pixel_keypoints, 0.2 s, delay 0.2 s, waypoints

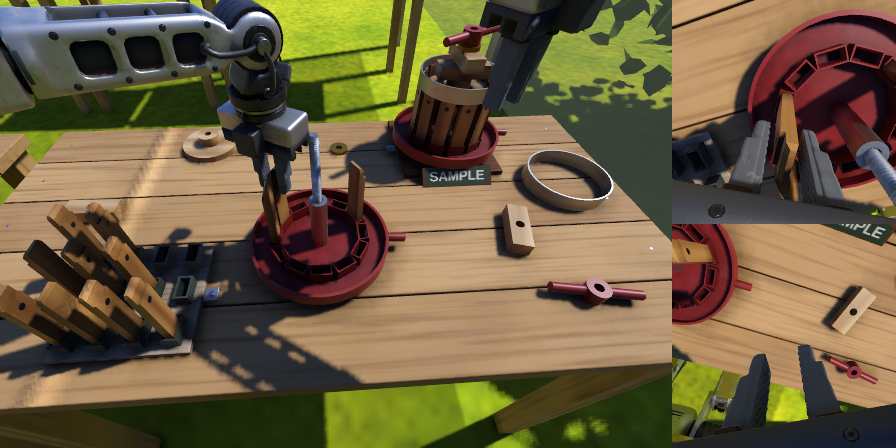R 194 -149 367, -1 66 76, 83 -42 37, 25. L -95 -66 498, 0 65 76, 90 34 -29, 25. Base. Head -3 49. Camera 467, 0 -65 -76

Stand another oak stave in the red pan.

R722123502654314500679299499 L417271403447403420421390422 B499500500 E499500
